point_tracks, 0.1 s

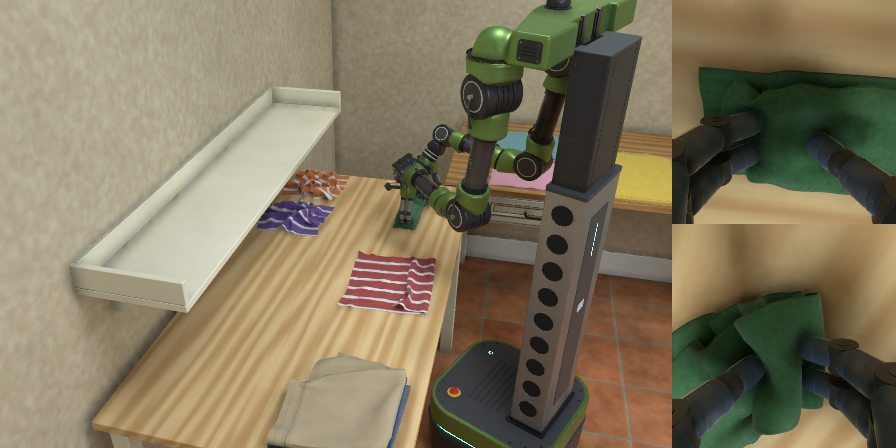R 340 -116 2438, 5 85 52, 95 -20 23, 23, tips 0 -22 146, 12 18 146, -12 18 146. L 256 -27 2306, 1 87 49, 28 -47 83, 30, tips 0 24 146, 12 -23 147, -12 -23 147. Base. Camera 1182, -2 -86 -51
0: (425.4, 163.9, 2.375)
1: (419.6, 193.5, 2.433)
2: (430.0, 191.4, 2.442)
3: (0.000, -0.022, 0.146)
4: (0.012, 0.018, 0.146)
5: (-0.012, 0.018, 0.146)
10: (407.8, 185.3, 2.247)
11: (407.7, 212.3, 2.327)
12: (405.1, 218.7, 2.286)
13: (0.000, 0.024, 0.146)
14: (0.012, -0.023, 0.147)
15: (-0.012, -0.023, 0.147)
base: (0.000, 0.000, 0.000)

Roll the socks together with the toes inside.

0: (425.4, 164.1, 2.375)
1: (421.0, 193.4, 2.434)
2: (428.4, 191.9, 2.441)
3: (0.000, -0.013, 0.143)
4: (0.012, 0.013, 0.145)
5: (-0.012, 0.013, 0.145)
10: (407.8, 185.7, 2.248)
11: (407.7, 212.6, 2.328)
12: (405.0, 219.2, 2.286)
13: (0.000, 0.025, 0.146)
14: (0.012, -0.023, 0.146)
